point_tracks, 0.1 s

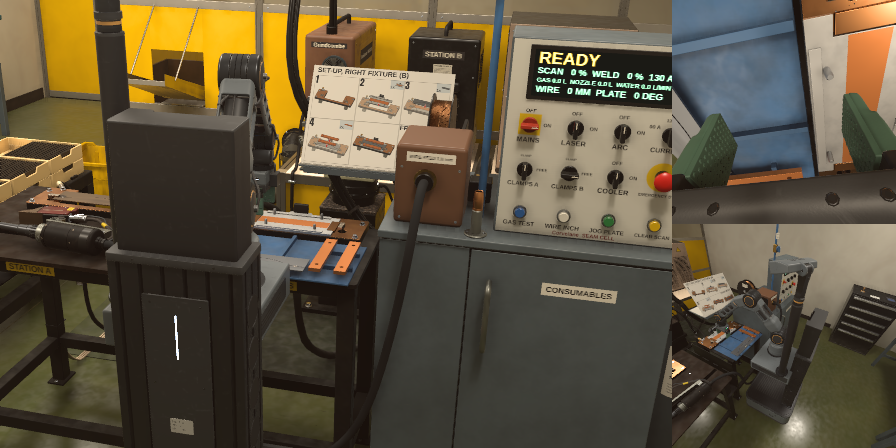R -200 -55 2163, -2 92 38, 23 -37 90, 88. Base. Camera 870, 2 -93 -37
0: (260.3, 160.4, 2.117)
1: (254.6, 209.8, 2.114)
2: (267.2, 196.0, 2.212)
base: (0.000, 0.000, 0.000)

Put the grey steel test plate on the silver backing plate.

0: (256.1, 170.1, 2.065)
1: (250.2, 220.8, 2.062)
2: (263.3, 206.3, 2.159)
